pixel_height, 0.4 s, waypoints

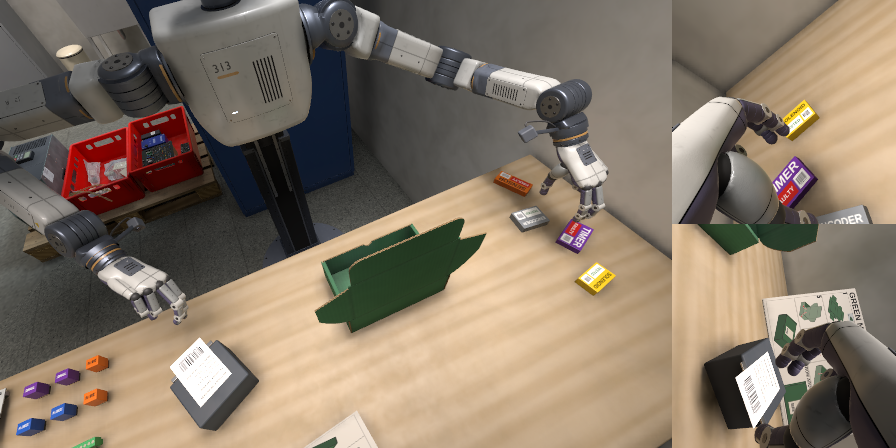R -407 573 232, 11 85 -52, 96 -22 -16, 57, tips 15 11 124, 24 82 125, 7 83 125, -10 40 66, -21 39 59. L 455 589 466, 2 100 -6, -43 6 90, 78, tips 15 0 125, 24 -93 126, 6 -94 126, -10 -40 66, -21 -39 59. Base. Camera 726, -8 79 60, 99 11 0

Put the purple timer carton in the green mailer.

R164314153500500500501t500500500i499500499m500500500r500500499l500500500 L596202134500460499500t500501500m500500500r500500500l500500500 B500500500
